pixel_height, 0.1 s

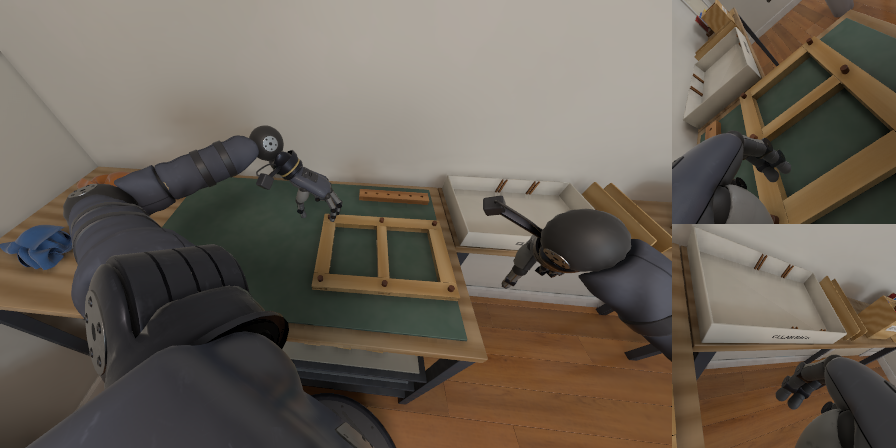R 359 413 255, 0 100 -1, 76 0 65, 57, tips 15 10 124, 24 82 125, 7 83 125, -10 41 66, -22 39 59. L -49 457 461, -1 100 0, -100 -1 7, 63, tips 15 -9 125, 23 -87 126, 6 -87 125, -10 -40 66, -21 -39 60. Base. Camera 561, 0 73 68, 100 0 0

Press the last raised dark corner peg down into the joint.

R495272134500482501499t500500500i500500500m500500500r500500500l500500499 L322218087500501499493t500498500i500504500m500505500r500501500l500500500 B500500500
